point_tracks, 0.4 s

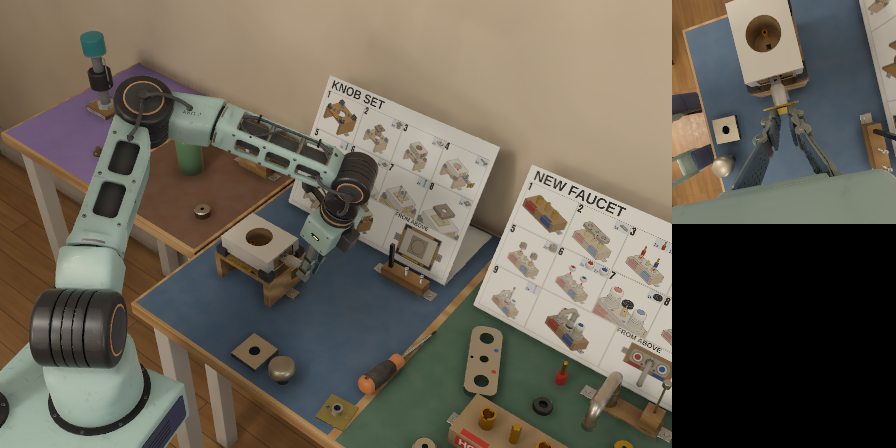R -51 83 1502, -29 56 78, 61 -51 60, 15. Base. Camera 1963, 1 -75 -66
0: (326.2, 231.9, 1.409)
1: (302.4, 271.6, 1.492)
2: (314.1, 261.6, 1.513)
base: (0.000, 0.000, 0.000)

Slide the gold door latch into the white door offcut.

0: (324.6, 232.9, 1.407)
1: (303.4, 270.4, 1.494)
2: (310.1, 264.7, 1.506)
